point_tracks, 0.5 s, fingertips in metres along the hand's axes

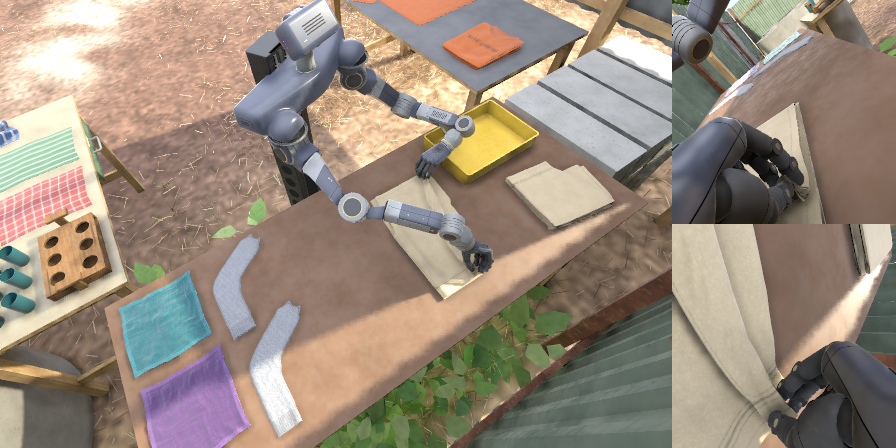R 468 152 1187, 16 89 42, 84 -35 41, 1, tips 17 44 122, 21 61 125, 4 59 125, -13 55 122, -28 57 109. L 352 -212 1433, -23 68 70, 80 -28 53, 0, tips 14 -51 120, 27 -56 125, 4 -61 126, -12 -54 123, -28 -54 109. Base. Camera 1959, -9 -53 -84
0: (472.5, 236.6, 1.137)
1: (470.4, 268.8, 1.183)
2: (474.6, 266.3, 1.192)
3 thumb: (0.017, 0.044, 0.122)
4 index: (0.021, 0.061, 0.125)
5 middle: (0.004, 0.059, 0.125)
6 ring: (-0.013, 0.055, 0.122)
7 little: (-0.028, 0.057, 0.109)
10: (432.9, 147.1, 1.350)
11: (422.1, 170.8, 1.439)
12: (418.9, 171.8, 1.428)
13 thumb: (0.014, -0.051, 0.120)
14 index: (0.027, -0.056, 0.125)
15 middle: (0.004, -0.061, 0.126)
16 ring: (-0.012, -0.054, 0.123)
17 little: (-0.028, -0.054, 0.109)
base: (0.000, 0.000, 0.000)

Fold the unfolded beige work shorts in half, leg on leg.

0: (472.8, 236.7, 1.138)
1: (470.6, 268.9, 1.184)
2: (474.6, 266.6, 1.192)
3 thumb: (0.021, 0.074, 0.104)
4 index: (0.020, 0.039, 0.116)
5 middle: (0.005, 0.050, 0.120)
10: (433.0, 147.5, 1.351)
11: (422.2, 171.2, 1.440)
12: (419.0, 172.2, 1.429)
13 thumb: (0.020, -0.076, 0.104)
14 index: (0.020, -0.038, 0.117)
15 middle: (0.005, -0.048, 0.120)
16 ring: (-0.012, -0.054, 0.122)
17 little: (-0.028, -0.055, 0.109)
